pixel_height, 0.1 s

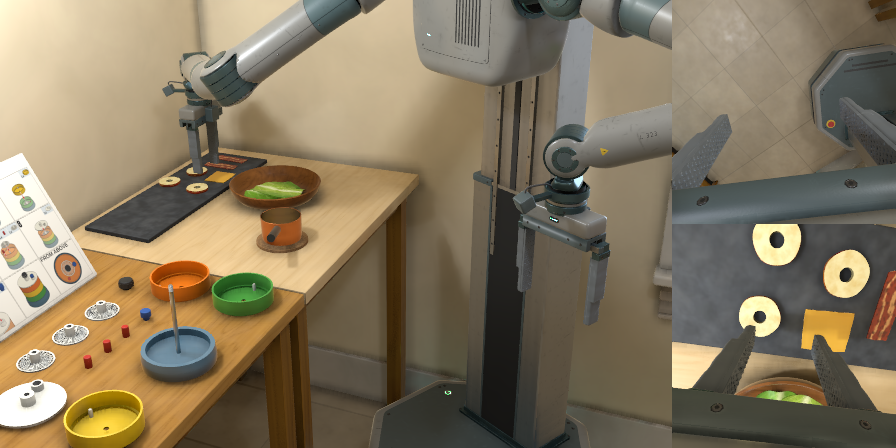R -364 802 2119, 1 100 0, 43 0 90, 67. L 343 724 1239, 0 100 0, -60 0 80, 128. Base. Camera 877, -1 42 91, 100 3 0

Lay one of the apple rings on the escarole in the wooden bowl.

R179161074500500501503 L556298153 B500500500
